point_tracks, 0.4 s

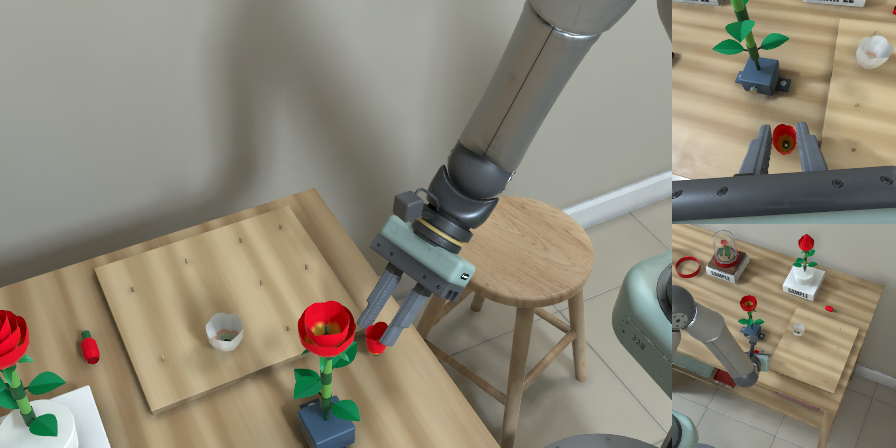R 51 121 1006, -52 85 13, -69 -50 51, 26. Base. Camera 849, 1 -72 -69
0: (432.5, 239.8, 0.990)
1: (392.5, 337.2, 0.994)
2: (364.2, 315.0, 1.017)
base: (0.000, 0.000, 0.000)

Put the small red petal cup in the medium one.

0: (427.6, 190.5, 0.925)
1: (379.7, 292.2, 0.931)
2: (352.9, 269.5, 0.955)
